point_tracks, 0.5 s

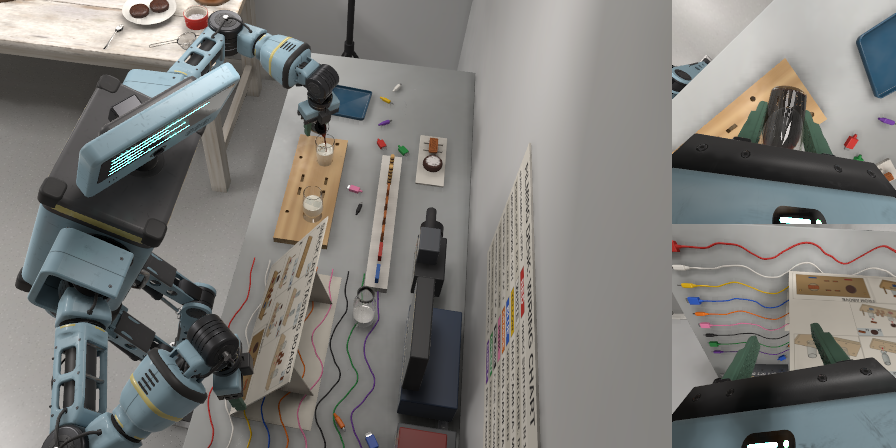R -194 327 1315, 11 59 80, -11 -79 60, 72. L -60 -283 1927, -11 47 87, 86 -40 32, 46. Base. Camera 1492, 2 -59 -80
0: (224.3, 360.2, 1.219)
1: (239.2, 407.1, 1.288)
2: (238.4, 364.1, 1.343)
10: (318.4, 101.4, 1.822)
11: (324.4, 123.3, 1.938)
12: (305.1, 131.1, 1.917)
base: (0.000, 0.000, 0.000)

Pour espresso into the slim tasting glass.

0: (224.2, 360.2, 1.219)
1: (239.1, 407.1, 1.288)
2: (238.3, 364.1, 1.343)
10: (319.8, 102.9, 1.819)
11: (323.5, 123.1, 1.936)
12: (305.9, 130.1, 1.917)
